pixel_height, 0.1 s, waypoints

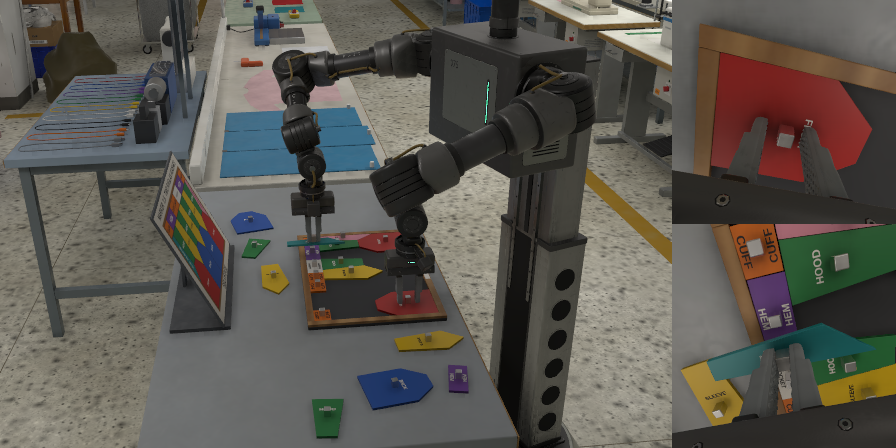R -75 881 1815, 0 100 0, 100 0 10, 12. L 156 926 1567, 0 100 0, -99 0 -10, 31. Base. Camera 955, -1 42 91, 100 2 0

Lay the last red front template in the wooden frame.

R313236073500499500488 L407294034501500500500 B500500500
